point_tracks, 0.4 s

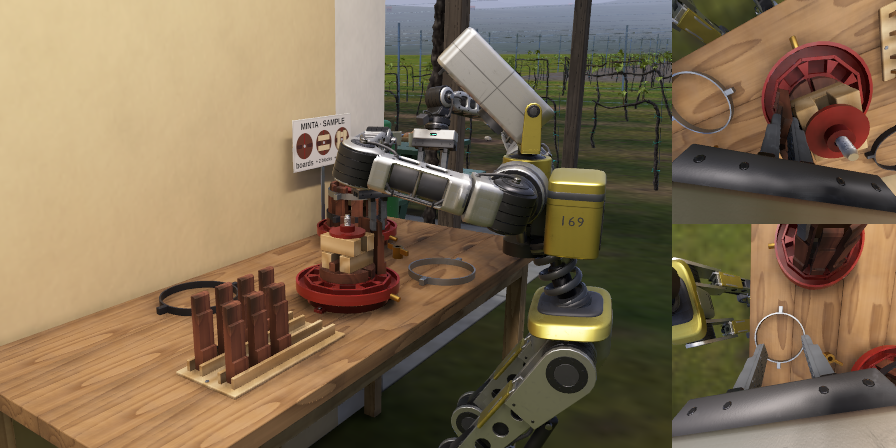R 250 -126 1726, -12 99 -4, -93 -10 36, 48. L 101 2 1600, 1 96 26, -96 9 -28, 11. Base. Camera 598, -1 -97 -26
0: (435.0, 130.1, 1.731)
1: (442.8, 176.0, 1.714)
2: (417.3, 174.2, 1.738)
10: (376.6, 175.6, 1.569)
11: (370.4, 224.5, 1.596)
12: (382.3, 223.4, 1.604)
base: (0.000, 0.000, 0.000)

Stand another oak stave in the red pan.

0: (435.0, 130.1, 1.731)
1: (442.8, 176.0, 1.714)
2: (417.4, 174.2, 1.738)
10: (376.2, 177.2, 1.570)
11: (372.0, 225.8, 1.599)
12: (379.7, 225.1, 1.604)
